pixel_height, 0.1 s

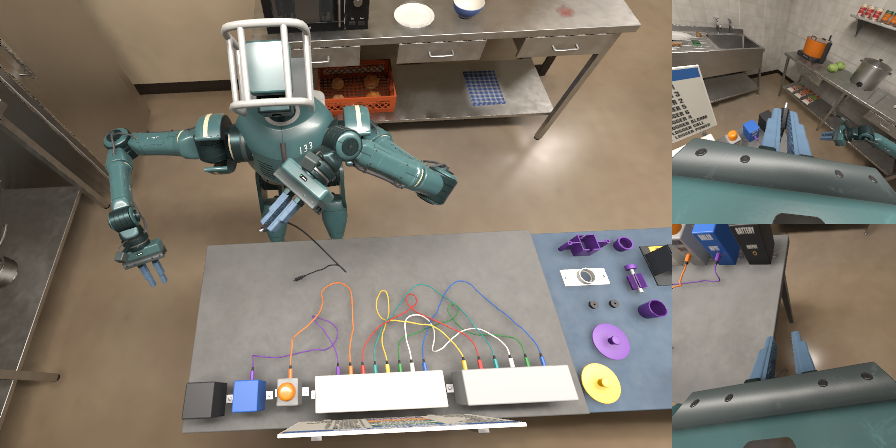R -560 987 312, 22 77 -60, -94 0 -34, 22. L -139 589 300, -67 31 -67, -71 -1 70, 10. Base. Camera 1159, -2 89 45, 100 2 0

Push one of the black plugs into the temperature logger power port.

R157279171 L281244505506488494490 B500500500
